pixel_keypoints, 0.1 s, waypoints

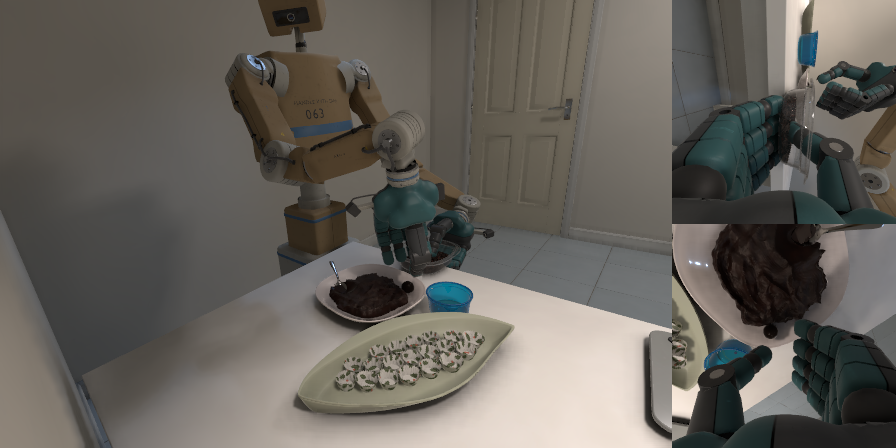R 159 71 716, 19 85 49, -14 -47 87, 30, tips 0 -32 180, 43 24 183, 14 24 183, -14 24 183, -43 24 183. L 261 85 903, -58 49 -65, -20 -86 -47, 0, tips 0 12 180, 43 -10 184, 14 -10 184, -14 -10 184, -43 -10 184. Camera 403, -8 -94 -33

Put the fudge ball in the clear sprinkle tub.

R567480494575561501569543493t500502500i500499500m500499500r500499500l500499500 L611511499595539498595552502t500488495i500505498m500505498r500505498l500505498
